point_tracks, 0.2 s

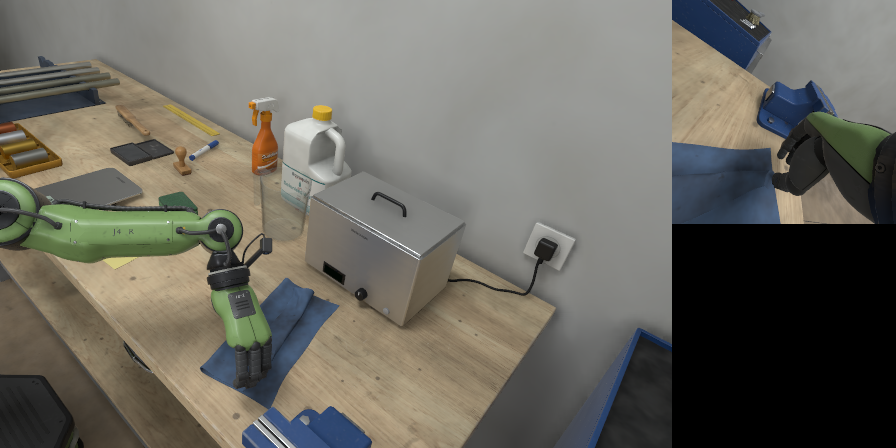R -139 231 729, -14 89 43, 54 43 -72, 21, tips 15 28 124, 21 64 125, 4 65 125, -12 65 122. Camera 663, 11 -82 -56
0: (252.6, 306.3, 0.677)
1: (242.8, 358.9, 0.744)
2: (253.2, 375.9, 0.714)
3: (0.015, 0.028, 0.124)
4: (0.021, 0.064, 0.125)
5: (0.004, 0.065, 0.125)
6: (-0.012, 0.065, 0.122)

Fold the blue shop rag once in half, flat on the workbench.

0: (251.2, 303.6, 0.681)
1: (241.8, 357.7, 0.745)
2: (250.6, 371.8, 0.720)
3: (0.015, 0.032, 0.124)
4: (0.021, 0.061, 0.125)
5: (0.004, 0.060, 0.125)
6: (-0.012, 0.061, 0.122)
